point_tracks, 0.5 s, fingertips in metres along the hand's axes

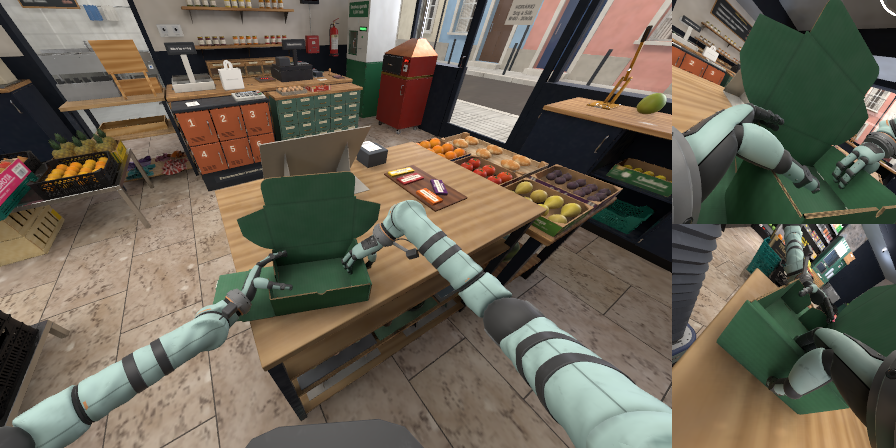R 65 128 638, -8 75 65, -98 6 -19, 28, tips 13 23 103, 18 64 105, 3 64 104. L -131 121 584, 95 -12 30, 27 78 -56, 81, tips 17 10 103, 18 -89 104, 3 -90 106. Base. Camera 1418, 1 -74 -67
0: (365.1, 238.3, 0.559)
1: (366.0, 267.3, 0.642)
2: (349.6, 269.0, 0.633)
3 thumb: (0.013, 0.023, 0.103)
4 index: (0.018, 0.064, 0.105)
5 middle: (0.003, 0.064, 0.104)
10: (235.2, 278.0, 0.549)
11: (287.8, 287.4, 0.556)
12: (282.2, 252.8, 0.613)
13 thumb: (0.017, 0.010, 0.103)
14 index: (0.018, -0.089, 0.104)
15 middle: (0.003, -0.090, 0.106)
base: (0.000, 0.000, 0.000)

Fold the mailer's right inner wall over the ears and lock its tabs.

0: (364.8, 238.2, 0.560)
1: (361.8, 267.5, 0.641)
2: (353.6, 268.4, 0.636)
3 thumb: (0.014, 0.033, 0.101)
4 index: (0.017, 0.054, 0.104)
5 middle: (0.003, 0.057, 0.104)
10: (235.3, 277.7, 0.550)
11: (287.8, 287.2, 0.557)
12: (282.2, 252.6, 0.614)
13 thumb: (0.010, 0.011, 0.102)
15 middle: (0.000, -0.089, 0.105)
